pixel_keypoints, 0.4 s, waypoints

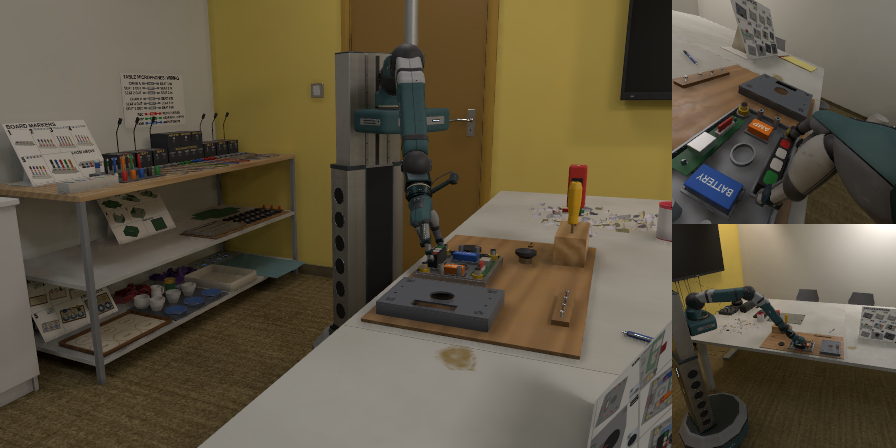R 237 64 1330, 35 94 4, -45 21 -87, 52, tips 15 1 125, 15 92 126, 6 45 63. Base. Camera 416, -1 -97 -22

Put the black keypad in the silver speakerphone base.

R581468500602533502594546498t500495500i500505500m500499506 B500500500
